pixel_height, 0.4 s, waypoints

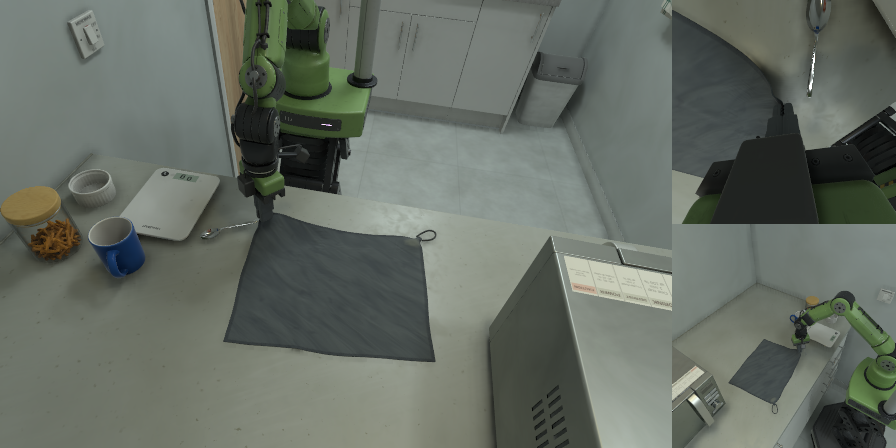R -118 622 619, -1 100 -1, -62 0 78, 3. Camera 684, 4 72 69, 100 -6 0

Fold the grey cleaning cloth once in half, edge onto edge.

R272219069500490500501
